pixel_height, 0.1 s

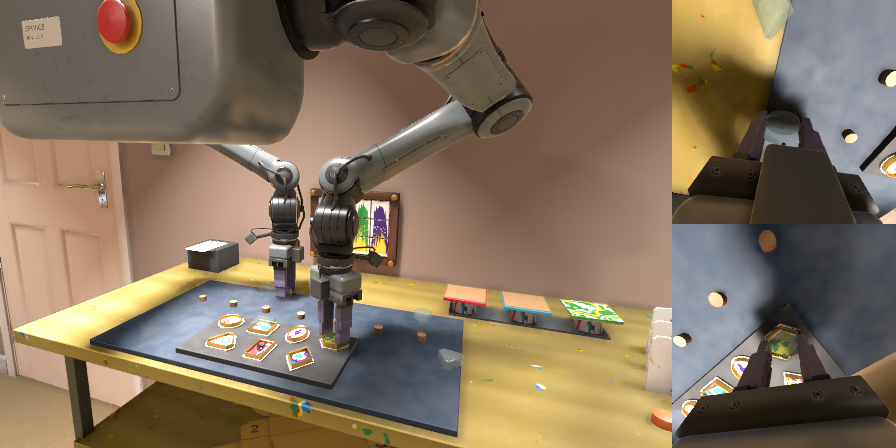R 3 339 659, 0 100 0, 65 0 -76, 37. L -123 356 917, 0 100 0, -25 0 -97, 46. Base. Camera 387, 0 20 98, 100 -2 0

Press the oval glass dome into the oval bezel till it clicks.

R334329051500500500490 L284288031500500500491 B500500500
